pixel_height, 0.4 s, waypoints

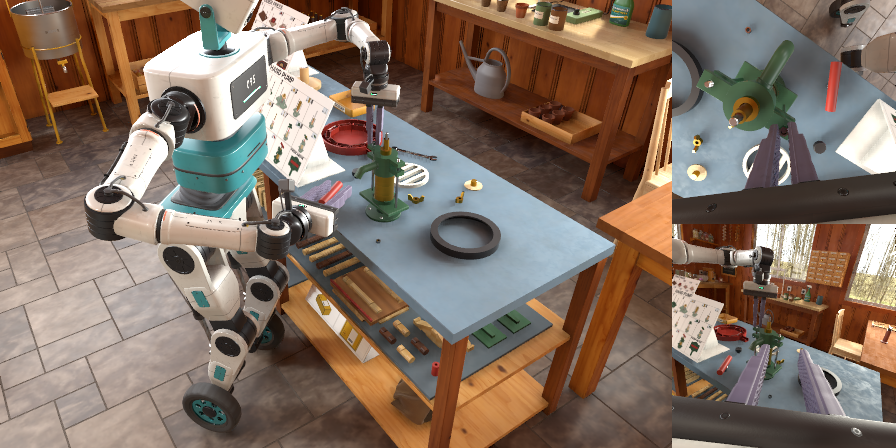R -5 699 1087, 46 14 88, 89 0 -46, 40. L 103 811 1530, 0 100 0, -97 0 26, 12. Base. Camera 1037, -1 59 81, 100 1 0

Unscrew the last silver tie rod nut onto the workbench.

R336189337500500500500 L373139226500394500488 B500500500
